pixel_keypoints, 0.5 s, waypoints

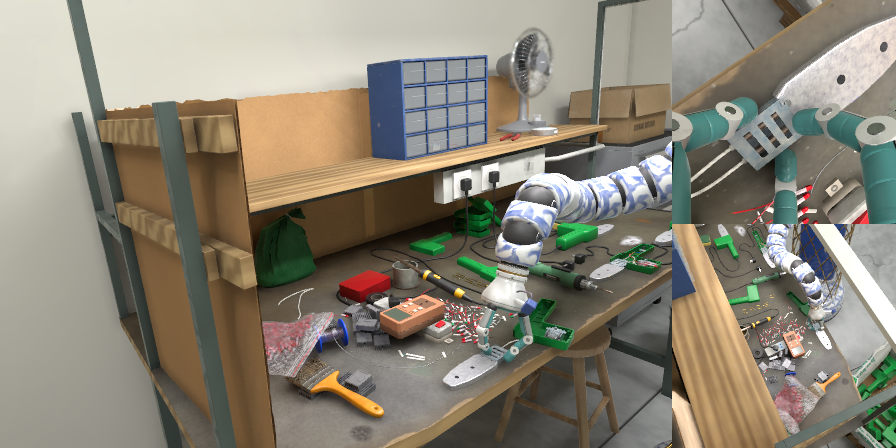R 317 256 941, -23 97 5, -89 -23 39, 35, tips 0 -30 146, 13 8 142, -26 17 146. Camera 555, -9 -96 -27

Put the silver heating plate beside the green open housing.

R654590471667686466623665502t500482500i527516505m485507500
